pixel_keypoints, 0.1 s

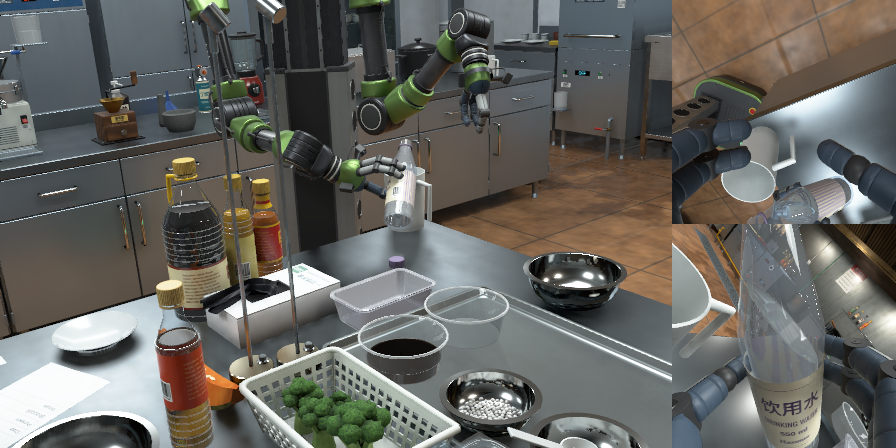R 145 -97 1606, 94 14 -31, -18 -56 -81, 53, tips 0 -34 145, 12 36 146, -12 35 146. L 325 -221 1638, 6 92 38, 9 37 -92, 48, tips 0 33 129, 12 -32 131, -12 -32 130. Camera 584, -6 -94 -32

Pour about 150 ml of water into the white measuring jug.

R514424501564445497561421506t500537487i500467490m500468490 L638281500t500501500i500500500m500500500
